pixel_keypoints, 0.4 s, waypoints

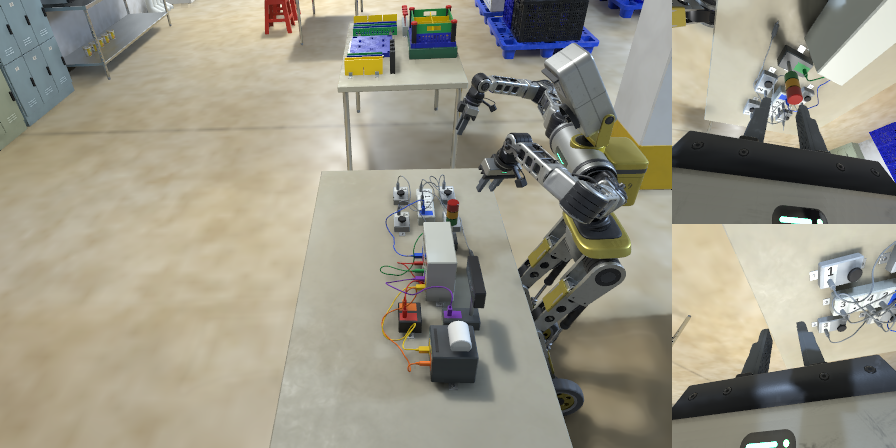R 507 -388 2067, -26 76 60, -7 60 -79, 34. L 476 -117 1596, -19 53 83, -96 6 -26, 34. Base. Camera 1208, -7 -80 -60

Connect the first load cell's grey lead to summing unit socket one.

R634319500621354500622362500 L686446426659492418674492421 B500500500
